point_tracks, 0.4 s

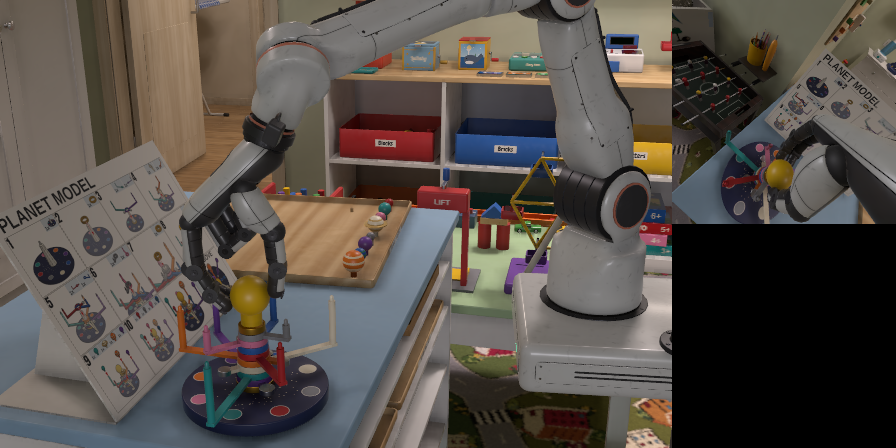R -113 85 1073, 27 93 27, -95 21 22, 45, tips 20 32 176, 33 98 178, 9 99 178, -14 60 79, -31 59 72. Base. Camera 590, -2 -94 -33
0: (218.6, 201.8, 1.041)
1: (270.8, 283.9, 1.066)
2: (223.7, 293.7, 1.080)
3: (0.020, 0.032, 0.176)
4: (0.033, 0.098, 0.178)
5: (0.009, 0.099, 0.178)
6: (-0.014, 0.060, 0.079)
7: (-0.031, 0.059, 0.072)
base: (0.000, 0.000, 0.000)

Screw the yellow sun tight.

0: (230.3, 197.0, 1.058)
1: (257.2, 290.1, 1.053)
2: (238.7, 287.0, 1.095)
3: (0.022, 0.044, 0.175)
4: (0.033, 0.093, 0.177)
5: (0.008, 0.095, 0.176)
